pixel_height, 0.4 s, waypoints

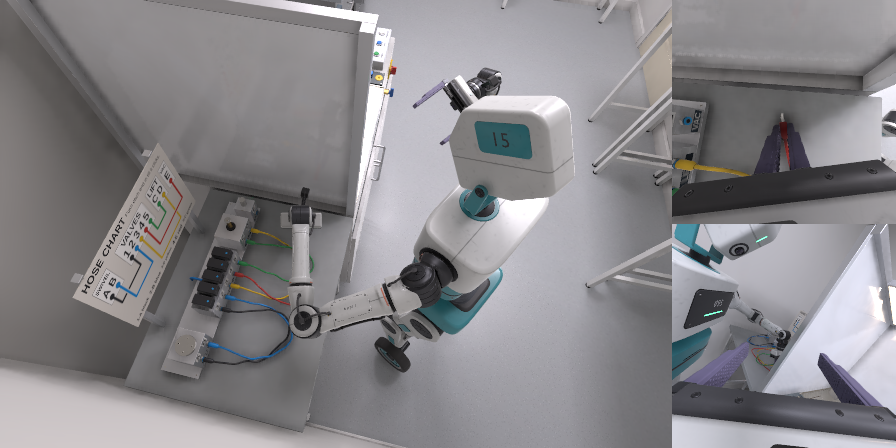R 299 890 794, -77 7 -64, -61 -39 69, 128. L -111 1219 606, -7 94 35, 100 6 3, 13. Base. Camera 1243, 1 89 45, 100 -1 0

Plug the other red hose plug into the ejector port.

R430122353 L295217071501459498488
